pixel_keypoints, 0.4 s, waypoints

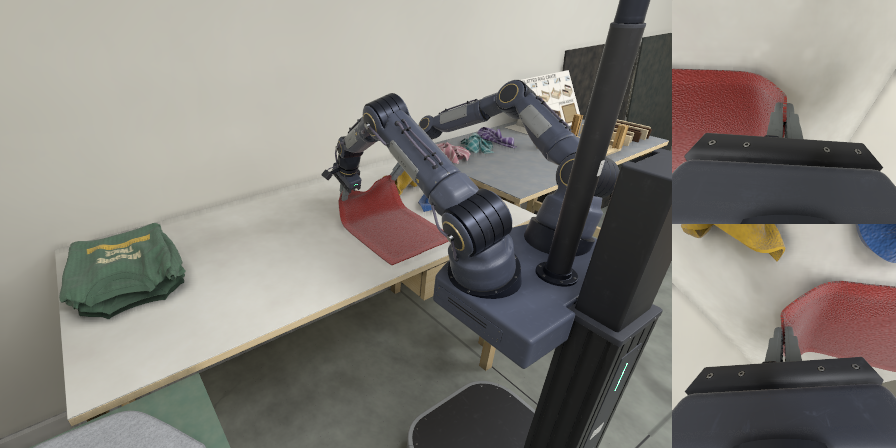R 218 -180 1599, -54 73 42, 52 68 -52, 3. L 28 -99 1496, -8 64 76, -52 -68 52, 3. Base. Camera 1589, -3 -86 -50

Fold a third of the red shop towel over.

R579392492557428493559430497 L512424492506457493508460497
